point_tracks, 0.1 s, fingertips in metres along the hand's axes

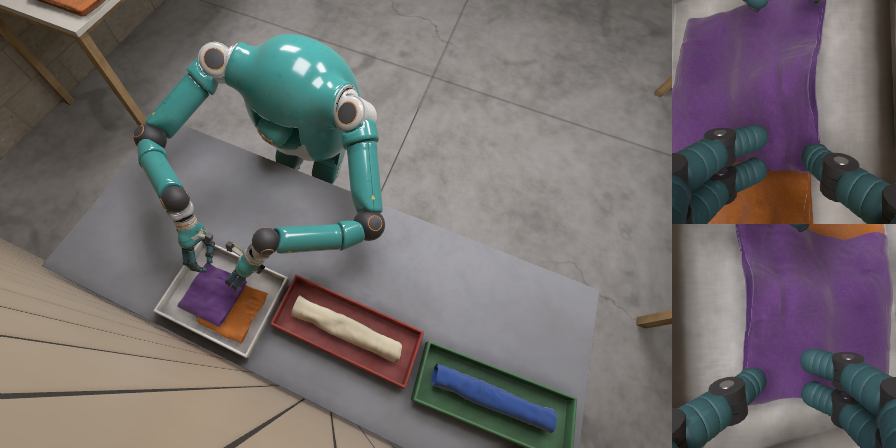R -409 124 1092, 13 82 56, -38 57 -73, 21, tips 0 -20 146, 12 18 147, -12 18 147. L -301 167 1072, -51 52 69, 40 -56 72, 21, tips 0 20 145, 12 -18 146, -12 -18 146. Base. Camera 1116, 2 -42 -91
0: (189.7, 231.7, 1.024)
1: (208.1, 258.4, 1.107)
2: (199.4, 267.0, 1.077)
3 thumb: (0.000, -0.020, 0.146)
4 index: (0.012, 0.018, 0.147)
5 middle: (-0.012, 0.018, 0.147)
10: (250.1, 260.0, 0.990)
11: (240.7, 273.2, 1.087)
12: (232.8, 282.2, 1.058)
13 thumb: (0.000, 0.020, 0.145)
14 index: (0.012, -0.018, 0.146)
15 middle: (-0.012, -0.018, 0.146)
base: (0.000, 0.000, 0.000)

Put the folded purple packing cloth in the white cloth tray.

0: (189.2, 231.4, 1.021)
1: (208.1, 257.8, 1.105)
2: (198.8, 267.0, 1.073)
3 thumb: (0.000, -0.022, 0.146)
4 index: (0.012, 0.020, 0.147)
5 middle: (-0.012, 0.020, 0.147)
10: (250.1, 260.2, 0.987)
11: (241.1, 273.1, 1.086)
12: (232.6, 282.8, 1.054)
13 thumb: (0.000, 0.022, 0.145)
14 index: (0.012, -0.020, 0.146)
15 middle: (-0.012, -0.020, 0.146)
